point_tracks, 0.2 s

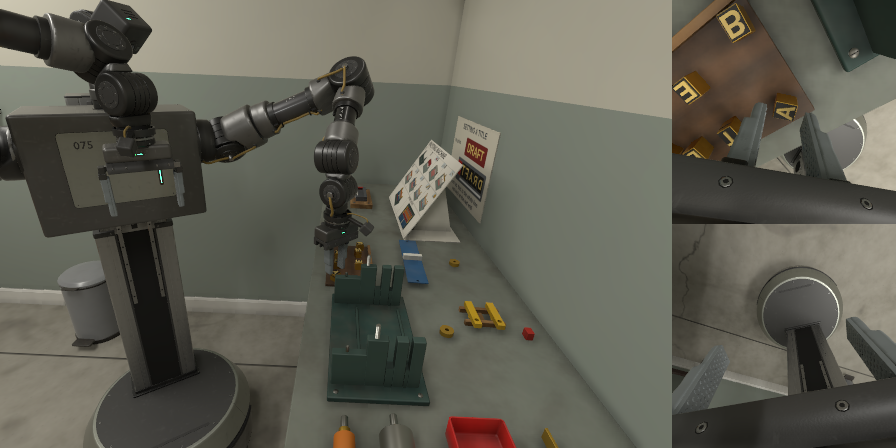R -377 -40 700, -4 91 41, -85 18 -50, 110. L -2 110 908, -4 91 41, -73 25 -64, 33. Base. Camera 517, 4 -91 -41
0: (136.0, 143.3, 0.652)
1: (181.9, 198.6, 0.733)
2: (109.6, 208.6, 0.668)
10: (336.2, 223.1, 0.859)
11: (326.7, 268.5, 0.891)
12: (341.6, 261.8, 0.925)
base: (0.000, 0.000, 0.000)

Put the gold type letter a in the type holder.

0: (136.1, 143.4, 0.652)
1: (182.0, 198.7, 0.733)
2: (109.7, 208.7, 0.668)
10: (336.1, 228.3, 0.865)
11: (326.6, 273.2, 0.897)
12: (341.4, 266.4, 0.931)
